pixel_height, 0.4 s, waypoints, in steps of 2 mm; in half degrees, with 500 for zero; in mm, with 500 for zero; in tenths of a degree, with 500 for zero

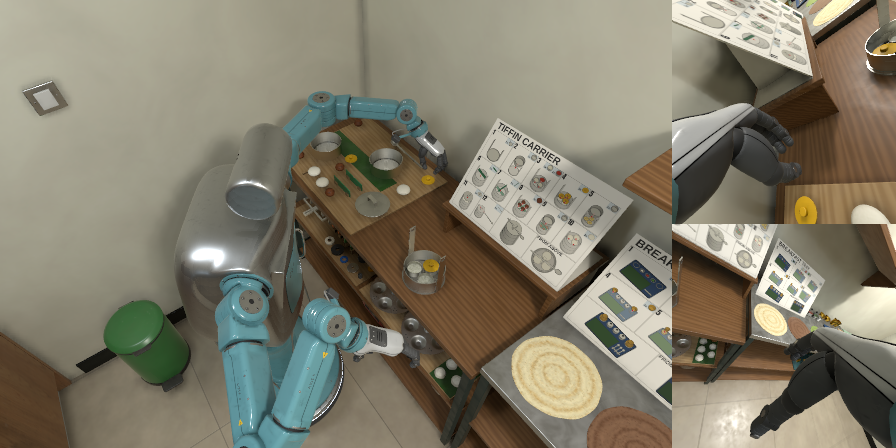R 28 895 389, 0 100 0, 100 0 -5, 96, tips 15 -12 123, 21 106 124, 4 106 125. L 242 1041 1137, 0 100 0, -86 0 50, 25, tips 15 -27 124, 24 -67 125, 6 -67 125. Base. Camera 1947, -6 75 65, 100 9 0

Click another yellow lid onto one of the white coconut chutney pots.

R384357526t500500500i500500500 L427169410501474499501t500500501i500500500m500500500 B500500500
